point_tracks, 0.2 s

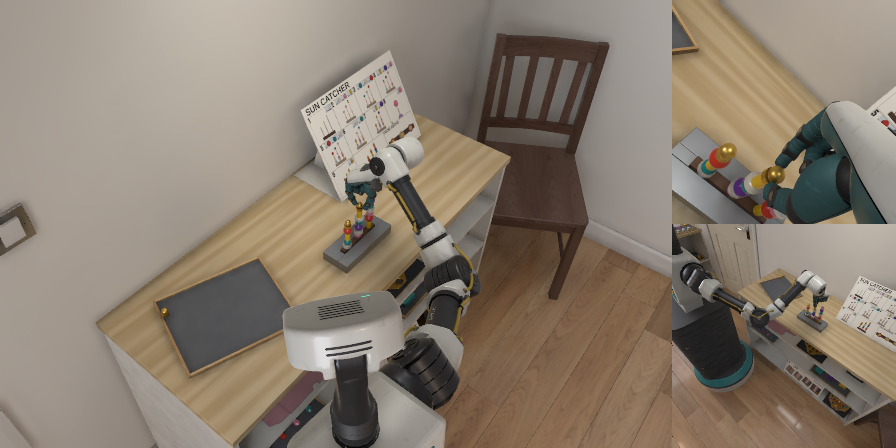R 62 -54 1583, 0 70 72, -86 -37 36, 7, tips 16 31 124, 15 62 125, 7 44 70, -9 40 63, -21 40 56. Base. Camera 2063, 0 -70 -72
0: (360.2, 166.9, 1.496)
1: (363.5, 204.0, 1.578)
2: (354.4, 200.3, 1.587)
3: (0.016, 0.031, 0.124)
4: (0.015, 0.062, 0.125)
5: (0.007, 0.044, 0.070)
6: (-0.009, 0.040, 0.063)
7: (-0.021, 0.040, 0.056)
base: (0.000, 0.000, 0.000)

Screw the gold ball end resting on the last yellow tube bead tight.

0: (360.1, 167.0, 1.496)
1: (363.8, 204.3, 1.577)
2: (353.9, 200.2, 1.588)
3: (0.008, 0.030, 0.124)
4: (0.022, 0.063, 0.125)
5: (0.007, 0.044, 0.069)
6: (-0.009, 0.040, 0.062)
